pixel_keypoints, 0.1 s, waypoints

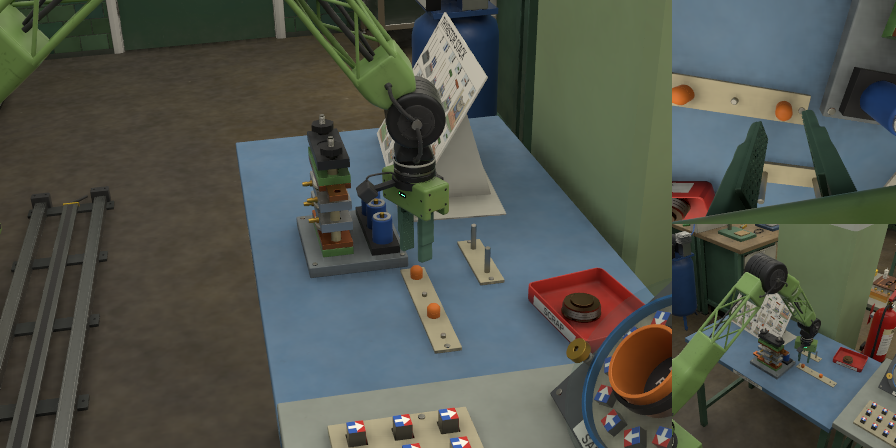R 128 48 1504, 5 89 46, -54 -36 76, 37. Base. Camera 793, -5 -89 -46

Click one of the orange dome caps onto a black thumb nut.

R578475512589584513569564510 B500499500
